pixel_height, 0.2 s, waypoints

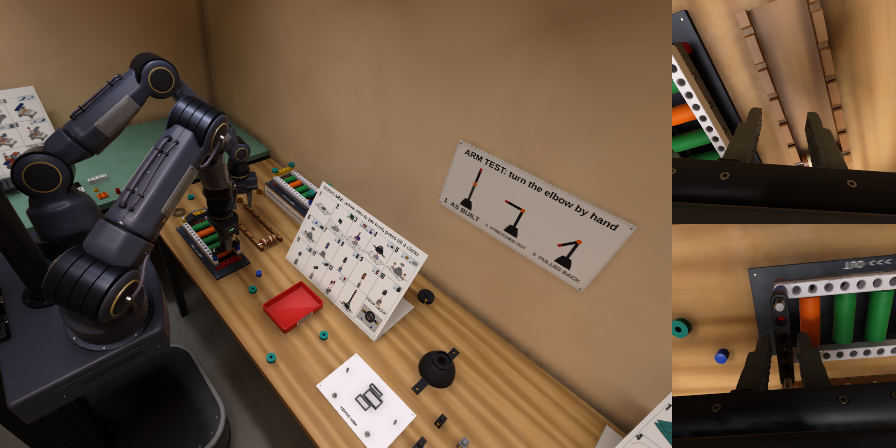R -271 834 825, 0 100 0, -67 0 75, 24. L -256 823 1019, 0 100 0, 95 0 32, 41. Base. Camera 930, 6 65 75, 100 -10 0

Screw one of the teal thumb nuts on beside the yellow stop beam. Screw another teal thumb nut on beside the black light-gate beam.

R226239121500500500517 L241203108500502500500 B500501500
